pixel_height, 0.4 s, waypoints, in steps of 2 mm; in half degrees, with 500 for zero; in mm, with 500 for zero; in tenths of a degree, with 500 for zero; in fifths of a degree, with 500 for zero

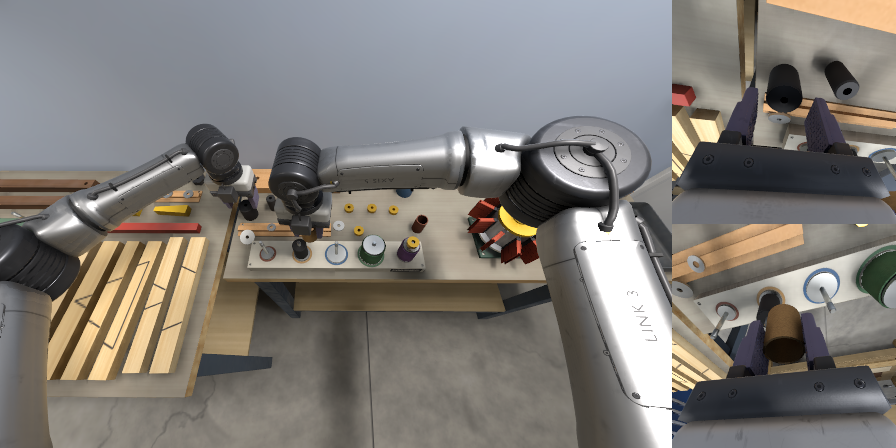R -57 450 244, 0 100 0, 100 0 -9, 37. L -240 516 359, 0 100 0, 100 0 -1, 53. Base. Head 0 61. Camera 1450, 0 87 49, 100 0 0

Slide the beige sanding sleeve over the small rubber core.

R295233497500500500496 L242199466500500500500 B500500500
